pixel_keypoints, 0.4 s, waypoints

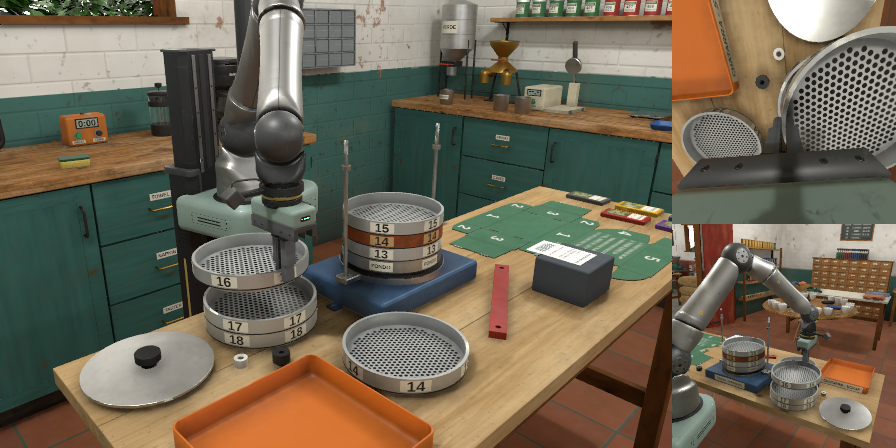R -83 79 909, 1 94 33, -68 -24 70, 5. Base. Camera 512, 0 -94 -34

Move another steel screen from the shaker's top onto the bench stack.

R447476503452583506445577502 B500500500
